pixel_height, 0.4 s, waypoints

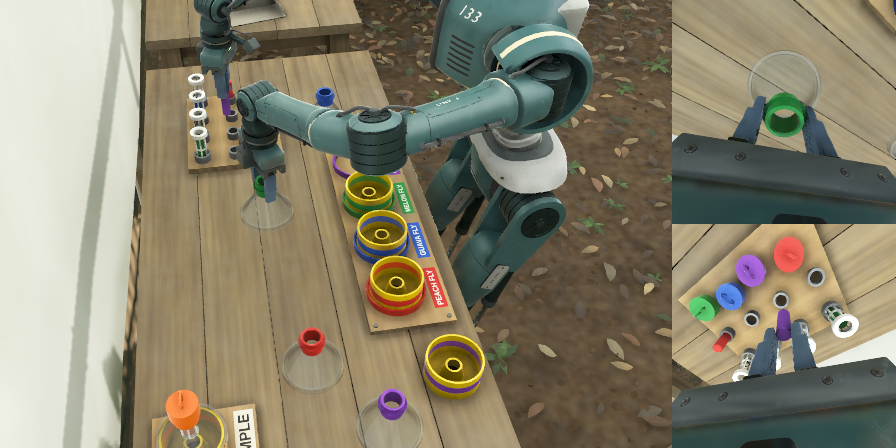R -252 901 1321, -1 100 1, -18 0 -98, 18. L -141 933 1026, -2 100 0, 50 0 -87, 44. Base. Camera 1053, 0 71 70, 100 0 0

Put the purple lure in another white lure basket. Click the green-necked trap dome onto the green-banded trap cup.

R200079181500500500499 L310164150500500499494 B500500500
